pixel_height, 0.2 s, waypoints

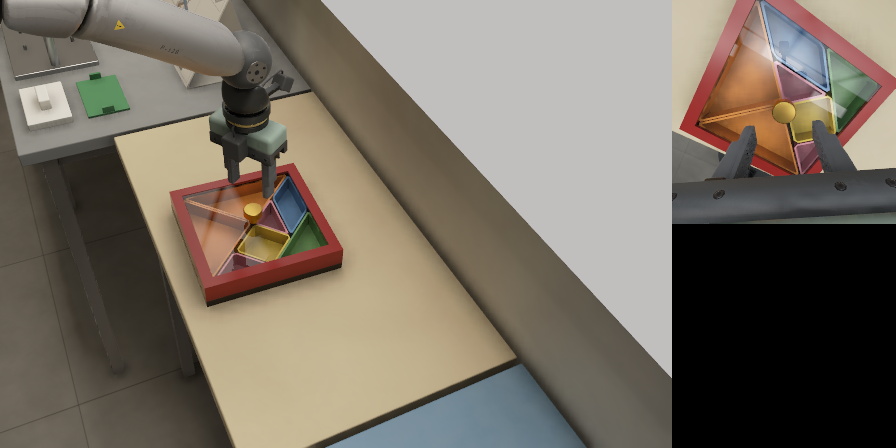R -101 720 799, 0 100 0, 87 0 -49, 56. Camera 853, 4 71 70, 100 -5 0

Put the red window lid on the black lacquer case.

R249169159500500500500
